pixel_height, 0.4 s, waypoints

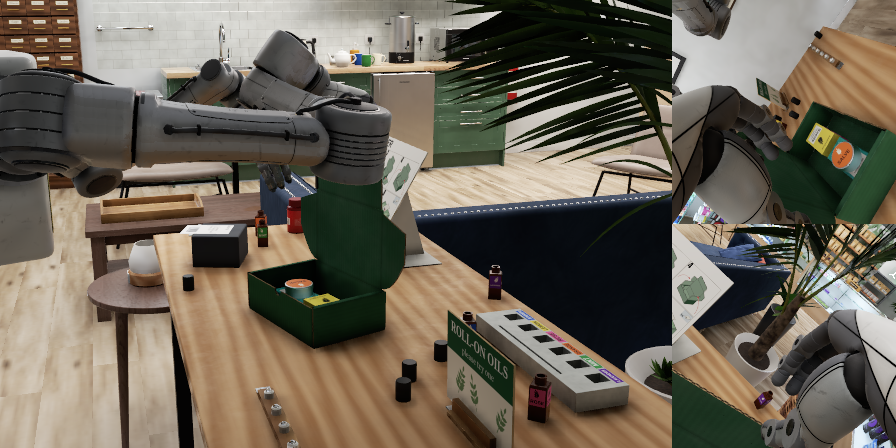R 34 245 1474, 22 97 14, 80 -26 53, 32, tips 15 26 134, 24 74 135, 6 75 135, -12 76 131. L -131 340 1604, 38 92 -13, -19 21 96, 61, tips 12 -12 134, 25 -89 136, 7 -90 136, -11 -89 132. Base. Camera 571, 0 26 97, 100 1 0

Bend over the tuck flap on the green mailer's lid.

R354146326t500500499i500500500m500500500 L285173246501550487501t500500500i500500500m500500500r500500500 B500500500
